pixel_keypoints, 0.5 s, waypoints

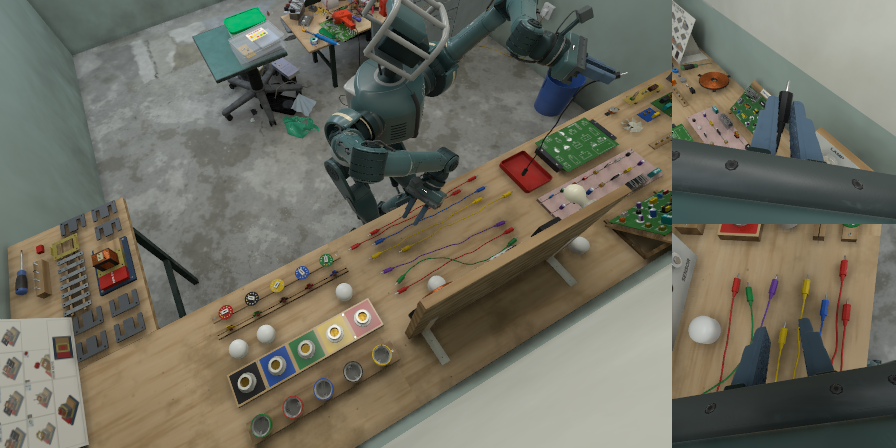R 239 -19 1109, -37 80 47, -74 -56 37, 30. L 622 -342 798, 92 40 1, -36 83 -42, 13. Base. Camera 1145, -8 -48 -88

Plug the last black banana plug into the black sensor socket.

R592444505 L707259501753297508753288501 B500500500
